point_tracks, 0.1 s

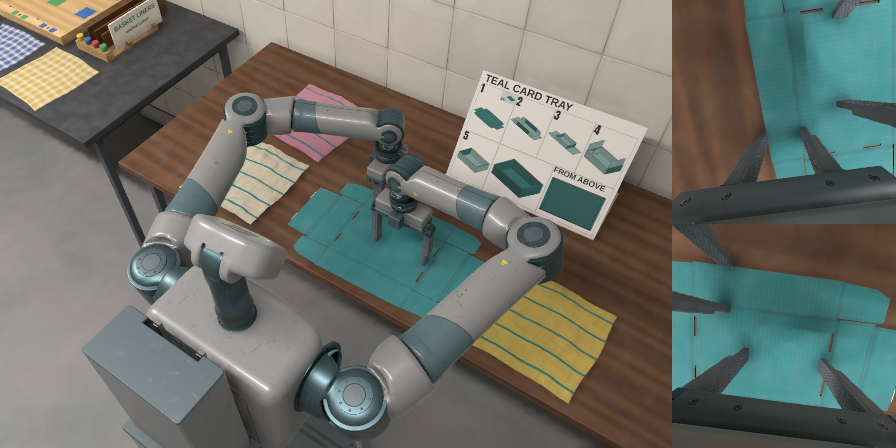R 164 59 1562, 4 64 77, 82 42 -39, 127. L 133 -59 1663, 2 66 75, -55 63 -54, 61. Base. Camera 1257, -4 -64 -77
0: (402.0, 215.5, 1.470)
1: (375.2, 234.0, 1.591)
2: (425.6, 259.3, 1.533)
10: (386.3, 168.3, 1.573)
11: (376.8, 210.2, 1.641)
12: (392.2, 191.7, 1.685)
base: (0.000, 0.000, 0.000)

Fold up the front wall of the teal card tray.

0: (401.7, 217.3, 1.476)
1: (375.9, 236.0, 1.598)
2: (426.1, 261.1, 1.537)
10: (382.3, 167.4, 1.576)
11: (375.9, 210.7, 1.640)
12: (391.3, 192.5, 1.684)
